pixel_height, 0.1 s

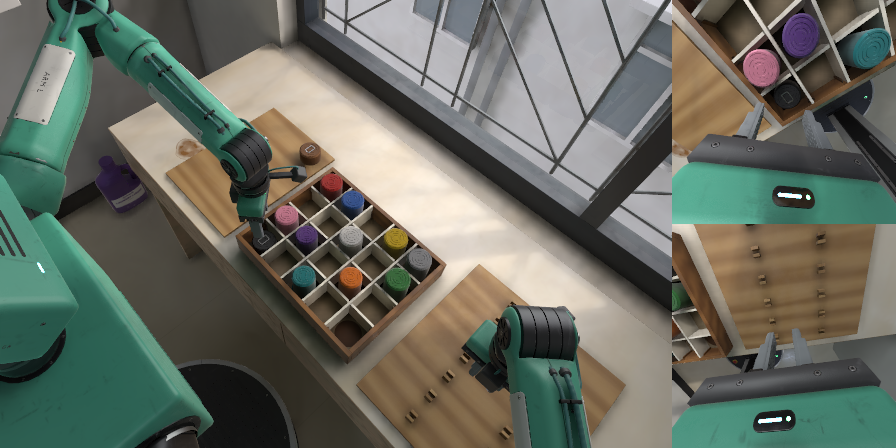R 258 746 179, 0 100 0, 69 0 -72, 25. L -144 817 524, 0 100 0, -5 0 -100, 57. Base. Camera 935, 2 85 53, 100 -2 0

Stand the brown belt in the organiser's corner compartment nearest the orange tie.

R484376189500500500500 L263204138500513500502 B500500500
